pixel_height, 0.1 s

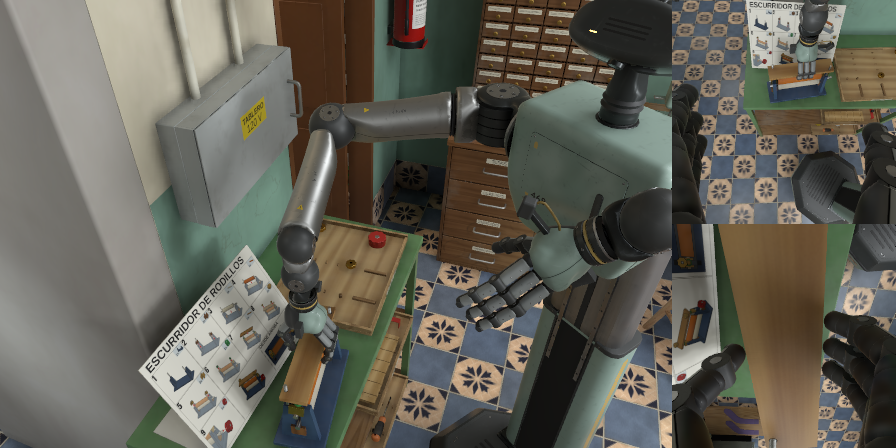R -95 1006 793, 1 100 0, 98 -2 -21, 64, tips 0 -41 145, 23 40 147, 0 40 147, -23 40 147. L 203 574 572, -67 68 31, 43 2 90, 126, tips 0 76 145, 23 -74 147, 0 -74 147, -23 -74 147. Base. Camera 1195, -2 63 77, 100 3 0

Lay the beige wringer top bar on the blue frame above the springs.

R308347189500500500506t500497500i500503500m500503500r500503500 L489276621500500500500 B500500500
